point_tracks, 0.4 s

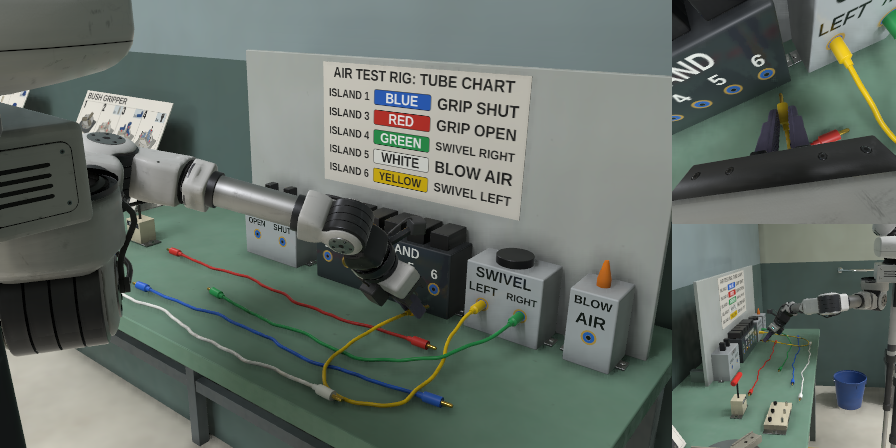R 127 138 1082, 49 60 63, 61 27 -74, 14. Base. Camera 521, -1 -95 -33
0: (379.2, 265.7, 1.007)
1: (404.9, 302.7, 1.095)
2: (419.2, 310.1, 1.070)
base: (0.000, 0.000, 0.000)

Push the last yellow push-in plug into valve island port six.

0: (390.3, 255.9, 0.997)
1: (410.3, 293.1, 1.088)
2: (420.4, 296.6, 1.076)
